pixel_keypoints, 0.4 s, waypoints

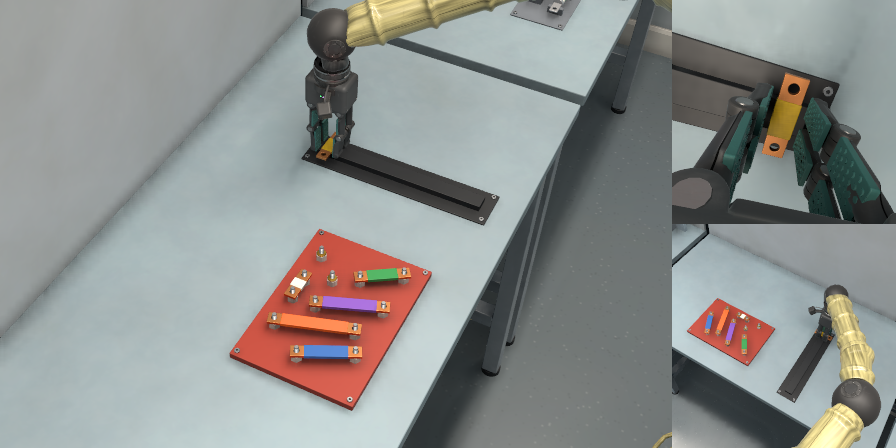R -10 -155 1894, -2 70 72, -89 -34 30, 31. Base. Camera 1289, 3 -70 -72

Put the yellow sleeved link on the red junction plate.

R496292498501374500486365497 B500500500
